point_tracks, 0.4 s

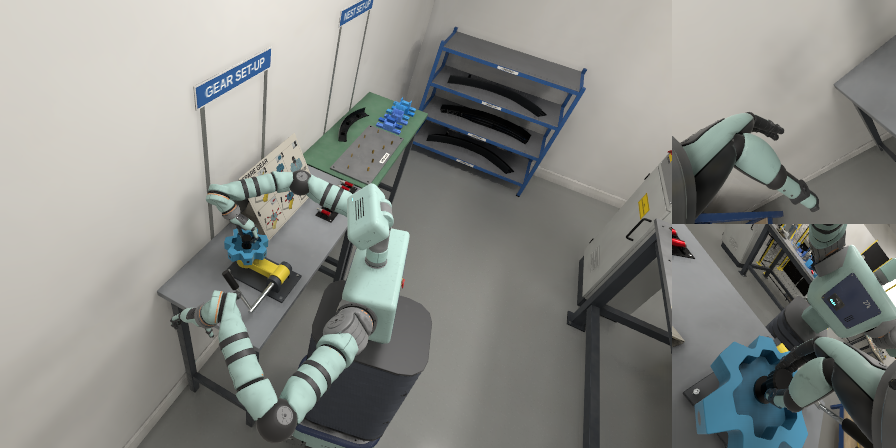R -329 50 1518, -14 70 70, 94 32 -12, 26, tips 12 21 104, 19 58 105, 4 61 105. L -393 291 1139, -15 70 70, 96 28 -8, 81, tips 13 10 103, 18 -89 104, 3 -89 105. Base. Camera 1301, 15 -70 -69
0: (245.8, 213.1, 1.434)
1: (240.3, 234.5, 1.521)
2: (251.7, 238.5, 1.515)
3: (0.012, 0.021, 0.104)
4: (0.019, 0.058, 0.105)
5: (0.004, 0.061, 0.105)
10: (189.3, 303.6, 1.056)
11: (210.3, 333.6, 1.135)
12: (176.6, 322.6, 1.143)
13: (0.013, 0.010, 0.103)
14: (0.018, -0.089, 0.104)
15: (0.003, -0.089, 0.105)
base: (0.000, 0.000, 0.000)

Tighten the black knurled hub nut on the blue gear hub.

0: (247.0, 213.7, 1.434)
1: (246.4, 234.0, 1.528)
2: (247.7, 240.2, 1.507)
3: (0.015, 0.044, 0.096)
4: (0.017, 0.042, 0.100)
5: (0.004, 0.051, 0.102)
10: (189.2, 303.6, 1.056)
11: (210.2, 333.6, 1.135)
12: (176.5, 322.6, 1.143)
